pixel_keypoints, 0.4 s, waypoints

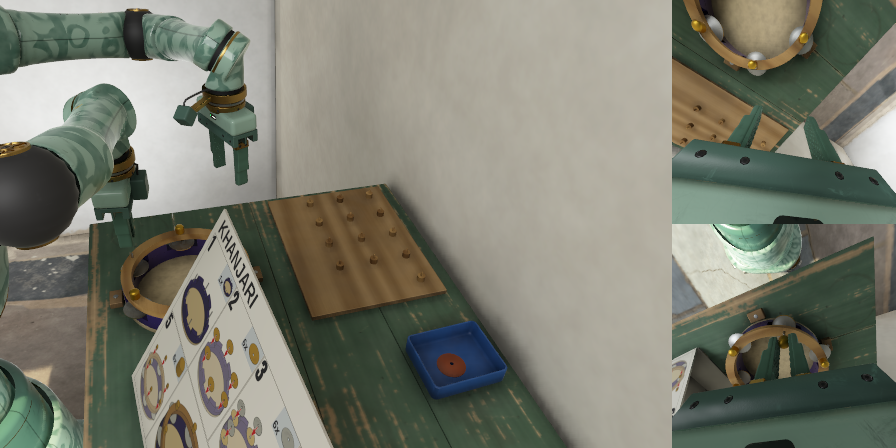R -335 18 883, -6 79 61, -18 -61 77, 14. L -184 -97 964, -6 79 61, -65 -49 58, 60. Base. Camera 676, 6 -78 -62

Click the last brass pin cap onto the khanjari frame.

R277422498291522504292510492 L388310512381391511406420512 B500500500
